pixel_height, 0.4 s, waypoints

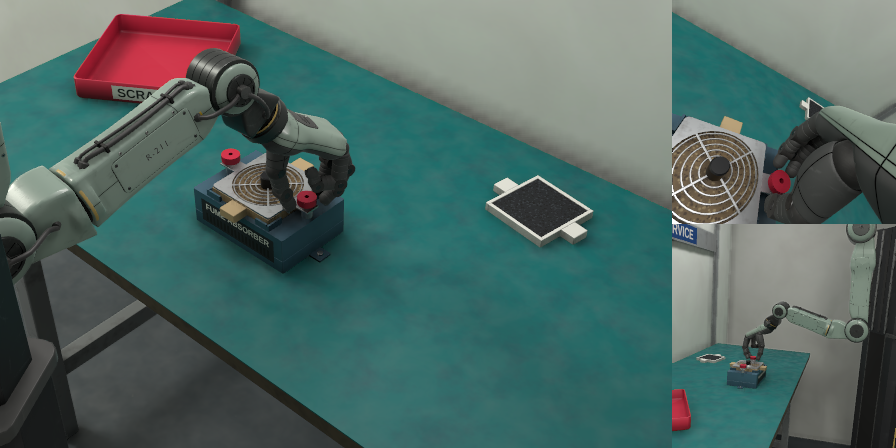R -34 892 1160, 0 100 0, 87 0 49, 32, tips 19 30 149, 31 82 150, 8 81 150, -14 49 80. Base. Camera 992, 1 63 78, 100 -1 0

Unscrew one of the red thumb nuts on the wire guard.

R305193100499554500499t500501499i500500500m500499500r500500499 B500500500
